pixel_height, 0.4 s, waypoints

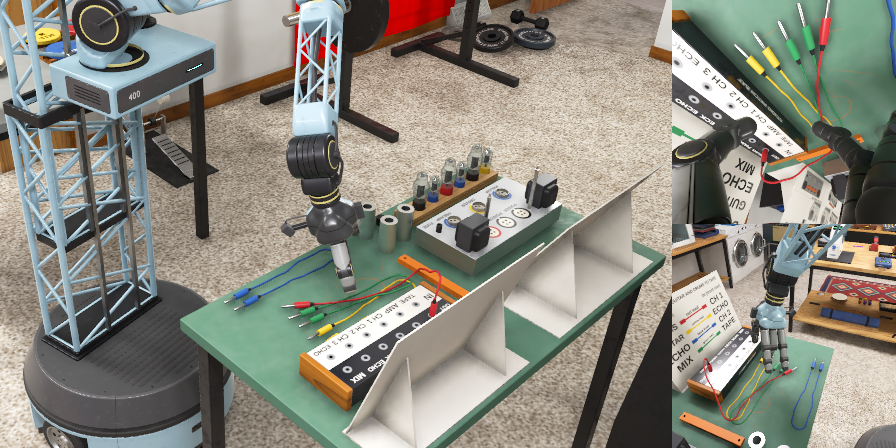R 78 1046 1393, 29 96 -2, -8 4 100, 69, tips 0 -46 173, 30 125 157, 0 46 176, -30 125 157. Base. Camera 1184, 3 55 83, 100 -5 0

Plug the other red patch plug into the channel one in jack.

R322262107504496535501t500499503i500500500m500500502r500500500 B500500500
